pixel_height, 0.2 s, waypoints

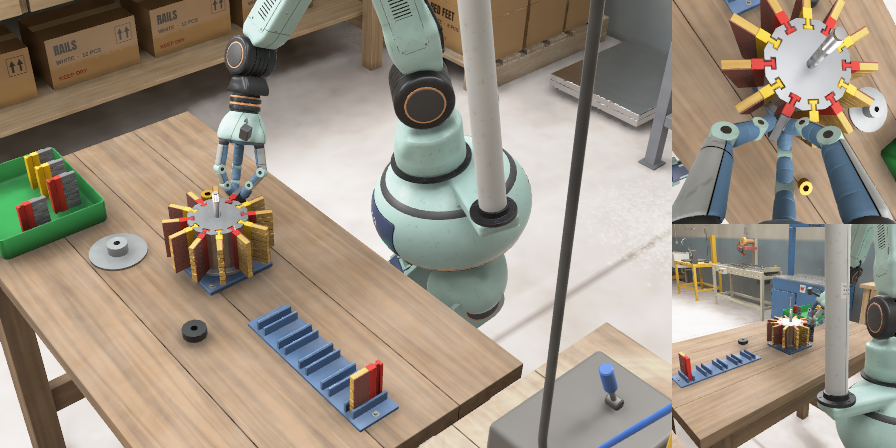R -195 1009 1459, -13 86 -49, -93 7 36, 6, tips 0 -18 146, 6 4 145, -5 4 146. Base. Camera 1120, 0 60 80, 100 0 0

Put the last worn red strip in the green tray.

R234177138500500500494t500511495i488492492m512492491 B500500500
